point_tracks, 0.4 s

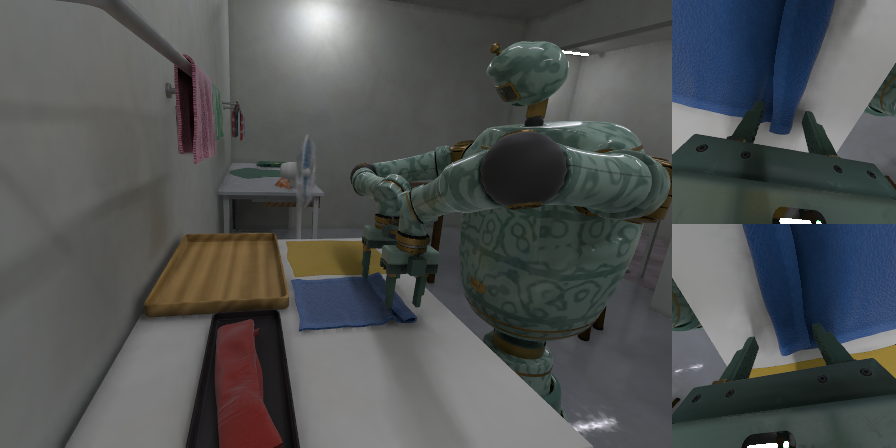R 117 126 914, -9 97 24, -97 -3 -25, 76. L 145 166 766, -9 96 26, 97 2 25, 54. Base. Camera 386, 6 -96 -26
0: (386.4, 227.1, 0.886)
1: (397.8, 272.0, 0.926)
2: (362.8, 272.1, 0.902)
10: (410.1, 247.6, 0.735)
11: (417.6, 299.4, 0.776)
12: (386.0, 300.4, 0.757)
base: (0.000, 0.000, 0.000)

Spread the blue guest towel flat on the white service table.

0: (386.2, 232.0, 0.889)
1: (397.6, 276.6, 0.929)
2: (362.6, 276.7, 0.906)
10: (409.4, 254.2, 0.738)
11: (416.9, 305.5, 0.779)
12: (385.4, 306.6, 0.761)
